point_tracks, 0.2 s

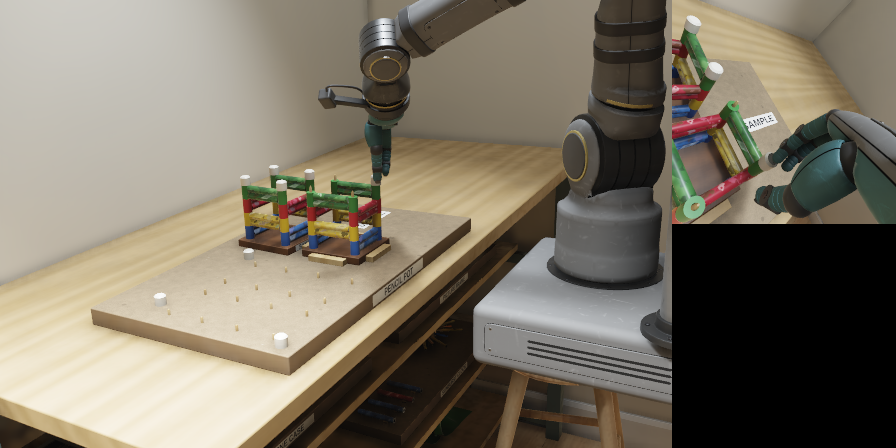R 64 -78 1144, 1 95 32, 13 -32 94, 26, tips 13 20 105, 17 57 104, 4 59 105. Base. Camera 1230, -5 -95 -31
0: (378.7, 89.7, 1.105)
1: (376.6, 174.4, 1.122)
2: (378.8, 166.6, 1.165)
3: (0.013, 0.020, 0.105)
4: (0.017, 0.057, 0.104)
5: (0.004, 0.059, 0.105)
base: (0.000, 0.000, 0.000)

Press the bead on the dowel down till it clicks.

0: (379.2, 99.3, 1.109)
1: (377.7, 183.8, 1.123)
2: (380.0, 175.9, 1.168)
3: (0.013, 0.019, 0.105)
4: (0.018, 0.059, 0.106)
